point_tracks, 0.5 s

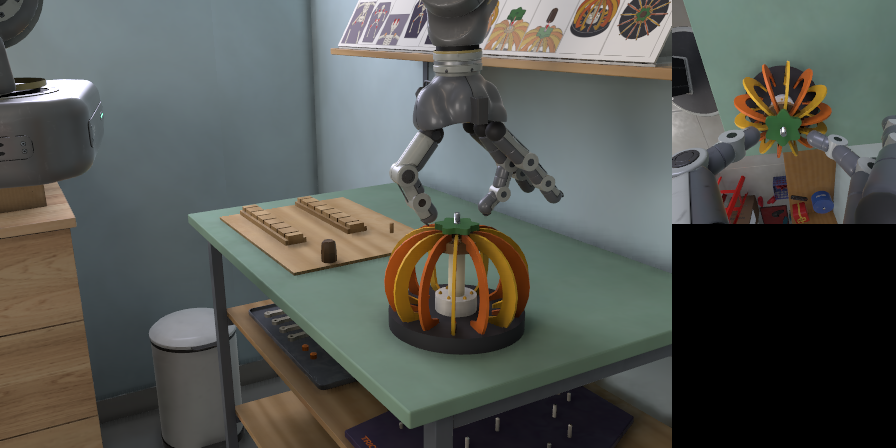R 160 -20 915, 6 95 30, 95 -14 27, 60, tips 0 -43 167, 30 123 158, 0 41 169, -30 123 158. Base. Camera 414, -3 -96 -29
0: (456.8, 116.6, 0.879)
1: (429.1, 212.2, 0.905)
2: (484.5, 203.9, 0.926)
3: (0.000, -0.043, 0.167)
4: (0.030, 0.123, 0.158)
5: (0.000, 0.041, 0.169)
6: (-0.030, 0.123, 0.158)
base: (0.000, 0.000, 0.000)

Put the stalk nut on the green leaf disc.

0: (436.5, 86.0, 0.898)
1: (415.6, 179.9, 0.924)
2: (458.8, 173.8, 0.943)
3: (0.000, -0.037, 0.158)
4: (0.030, 0.125, 0.157)
5: (0.000, 0.031, 0.160)
6: (-0.030, 0.124, 0.157)
